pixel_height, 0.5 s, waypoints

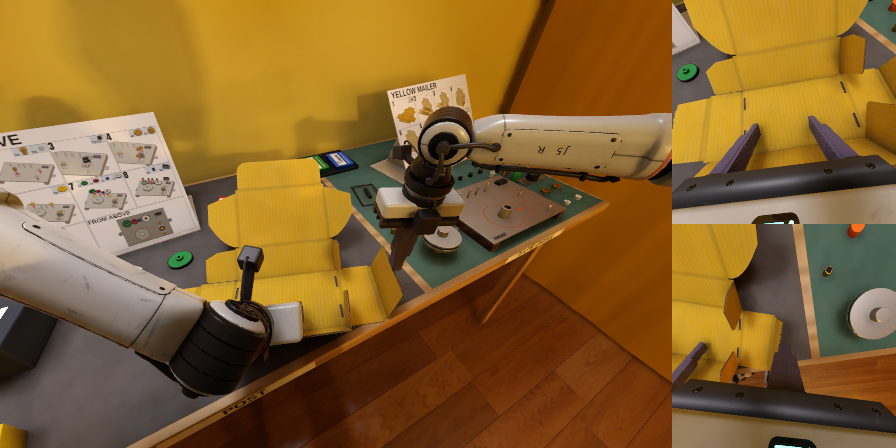R 117 384 333, -9 99 4, 98 9 15, 0. L -121 437 252, -7 81 58, 99 0 12, 90. Base. Camera 456, 0 65 76, 100 0 0

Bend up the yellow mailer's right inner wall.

R405252095500500502501 L268312025493500497473 B500500500
